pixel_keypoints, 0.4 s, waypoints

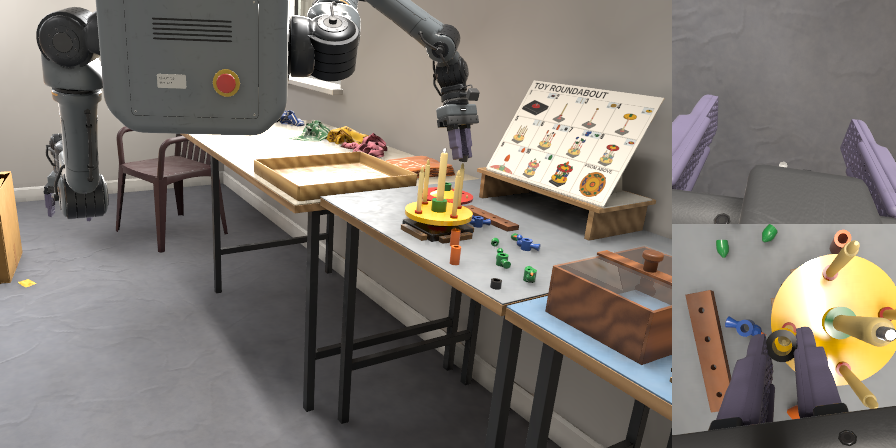R 318 -176 1500, 12 99 0, -88 11 -46, 20. L -755 -31 1689, -16 85 51, 99 12 12, 94. Base. Camera 1300, 4 -95 -32

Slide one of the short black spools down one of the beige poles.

R616357512625425509619425515 L233427500 B500500500
